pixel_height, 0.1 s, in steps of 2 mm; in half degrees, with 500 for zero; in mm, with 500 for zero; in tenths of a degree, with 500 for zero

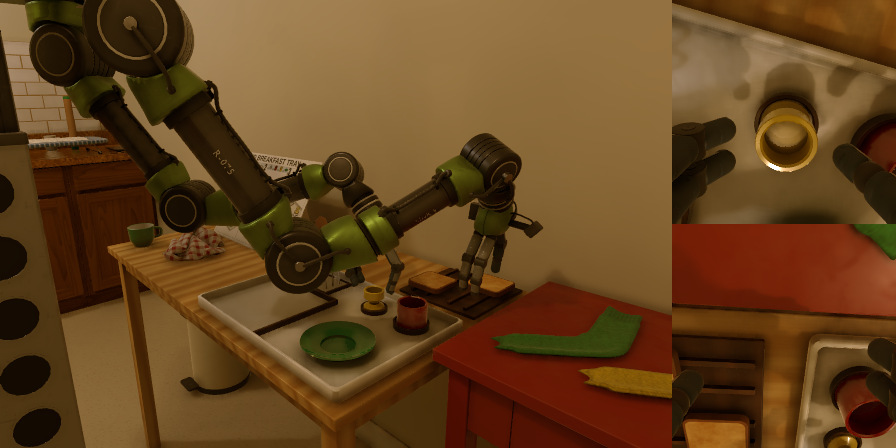R 273 328 807, -8 99 6, -64 0 -77, 107, tips 0 -62 146, 12 62 147, -12 61 147. L 71 370 882, 1 100 1, 78 0 -63, 63, tips 0 41 145, 12 -39 147, -12 -39 147. Base. Camera 1201, 0 27 96, 100 2 0

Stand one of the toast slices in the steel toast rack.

R484270427504508503501t500500500i500500500m500500500 L361262432500493500501t500501500i500499500m500499500 B500500500
